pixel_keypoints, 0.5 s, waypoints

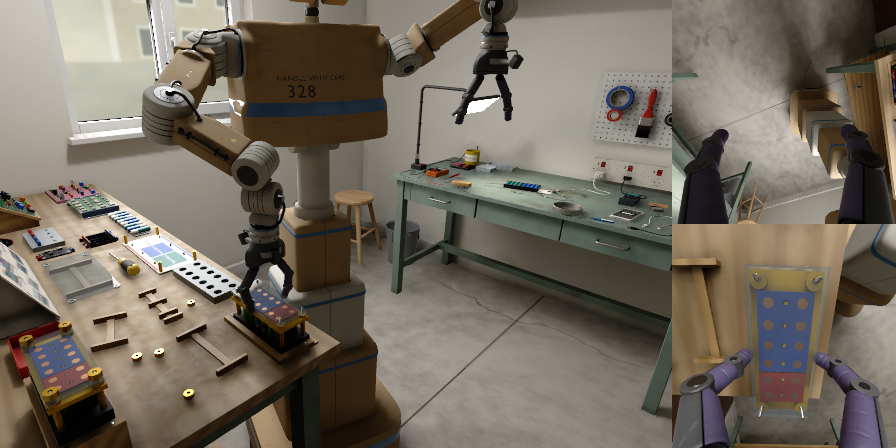R -147 165 919, -1 93 38, 72 -26 65, 71, tips 0 -45 146, 0 42 147. L 356 -256 1006, 0 93 37, -91 15 -38, 126, tips 0 75 146, 0 -74 147. Base. Camera 1371, 0 -93 -36

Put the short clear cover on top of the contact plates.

R429540502417624507446604496t500509499i500488499 L653259500622341500670337500 B500500500
